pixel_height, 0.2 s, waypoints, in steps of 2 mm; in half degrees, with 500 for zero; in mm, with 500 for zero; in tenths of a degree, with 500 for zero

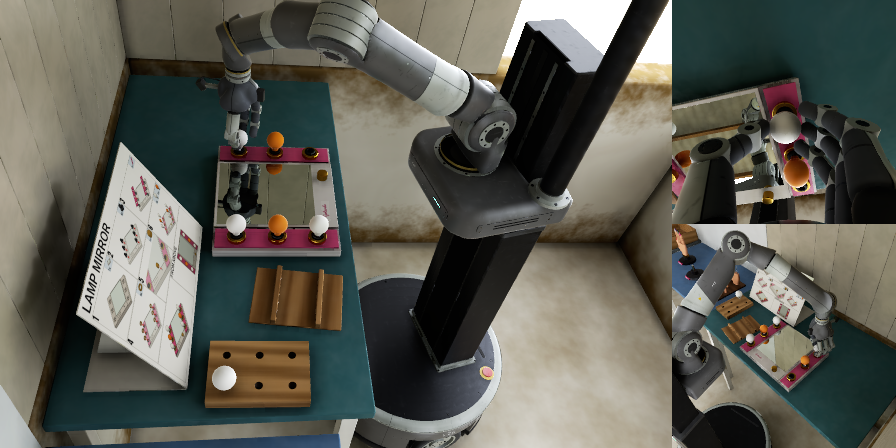R -145 987 1204, 0 100 0, 17 0 98, 40, tips 0 -30 176, 30 27 178, 0 33 178, -30 26 178. Base. Camera 1923, 8 73 68, 99 -11 0

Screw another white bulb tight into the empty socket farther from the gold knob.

R237134467500556500485t500505499i500499500m500494499r500499500 B500500500
